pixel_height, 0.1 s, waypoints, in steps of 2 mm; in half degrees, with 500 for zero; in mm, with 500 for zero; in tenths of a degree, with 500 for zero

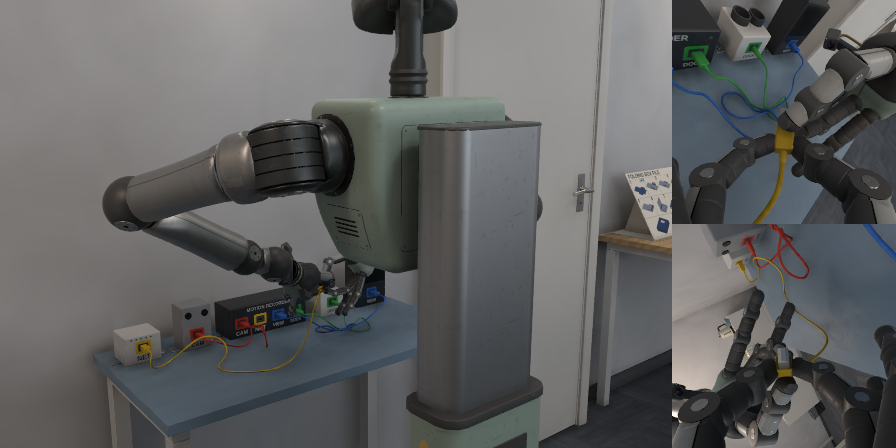R -30 483 1633, -76 46 -45, 53 85 -3, 7, tips 0 -13 144, 23 78 145, 0 12 146, -23 78 145. L -44 486 1610, 40 48 78, 86 -49 -14, 7, tips 0 13 144, 23 -92 137, 0 -12 146, -23 -93 137. Base. Camera 1423, 0 20 98, 100 1 0

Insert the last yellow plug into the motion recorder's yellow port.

R325284470500500500493t500501500i500500500m500499500r500501500 L320288469500500500493t500465476i500505503m500552453r500505504 B500500500
